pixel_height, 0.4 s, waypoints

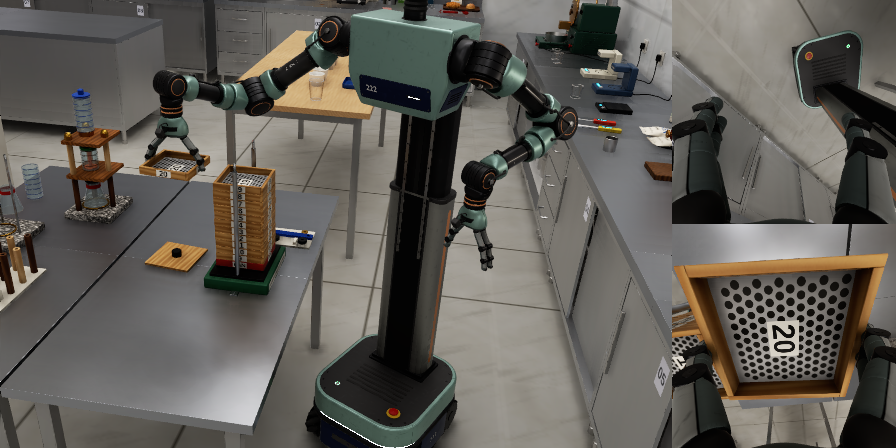R -435 714 1747, 0 100 0, -97 0 24, 126, tips 0 -83 140, 12 82 141, -12 82 141. L 408 878 1578, 0 100 0, -61 0 79, 126, tips 0 75 145, 12 -74 147, -12 -74 147. Base. Camera 1085, 2 45 89, 100 -4 0

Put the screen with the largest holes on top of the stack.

R200161370500492500500t500529509i500474509m500474509 L466252207500500500500 B500500500
